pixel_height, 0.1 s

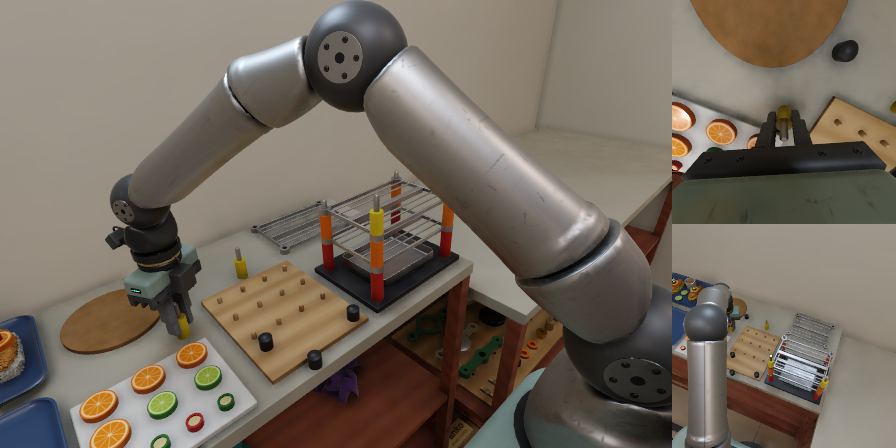R -285 441 506, 0 100 0, 33 0 94, 21. Base. Camera 471, -3 47 88, 100 5 0

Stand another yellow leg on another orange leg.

R179321030500500500490 B500500500
